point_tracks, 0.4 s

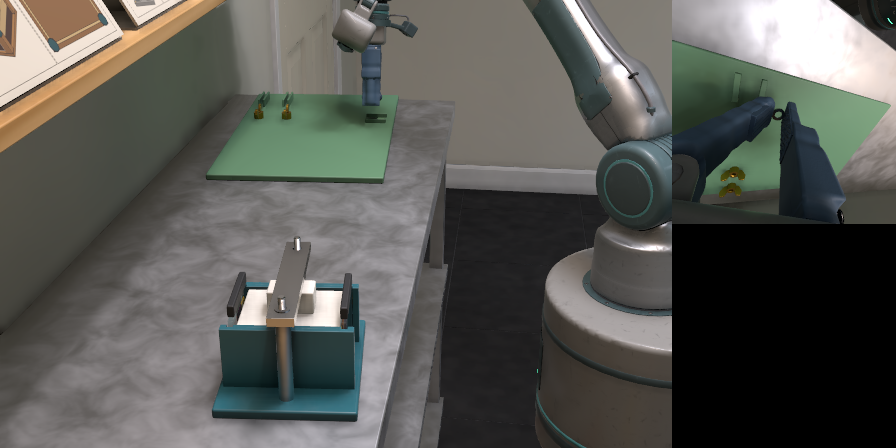R 66 -234 1762, 0 98 17, -11 17 -98, 14. Base. Camera 574, -2 -91 -41
0: (371.0, 33.4, 1.741)
1: (370.8, 98.1, 1.778)
2: (369.6, 98.8, 1.745)
base: (0.000, 0.000, 0.000)

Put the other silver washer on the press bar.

0: (364.2, 35.5, 1.643)
1: (365.0, 104.0, 1.679)
2: (364.7, 104.7, 1.648)
